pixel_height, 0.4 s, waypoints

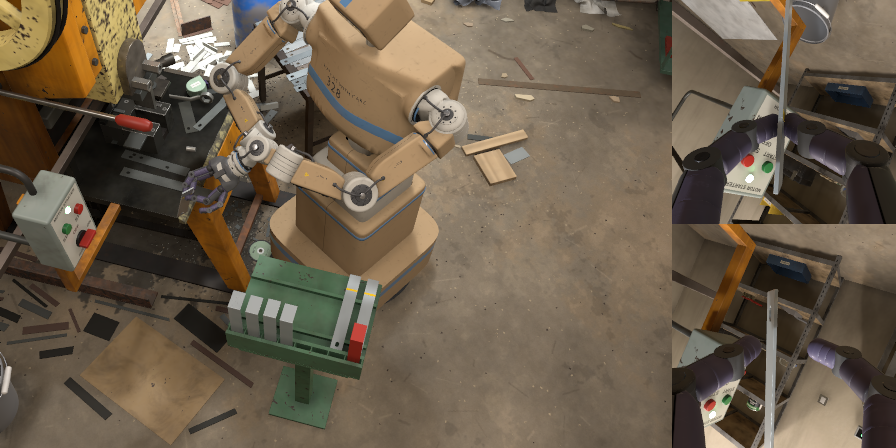R -313 1556 1109, -67 37 -64, 74 37 -56, 33, tips 0 -25 146, 0 25 146. L -309 1419 1036, -82 53 -23, 50 47 -72, 0, tips 0 5 144, 0 -7 145. Base. Camera 1655, 4 83 56, 100 -5 0

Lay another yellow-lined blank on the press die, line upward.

R185207093499508503488t500507500i500494500 L187194237500500500500t500475484i500538473 B500500500
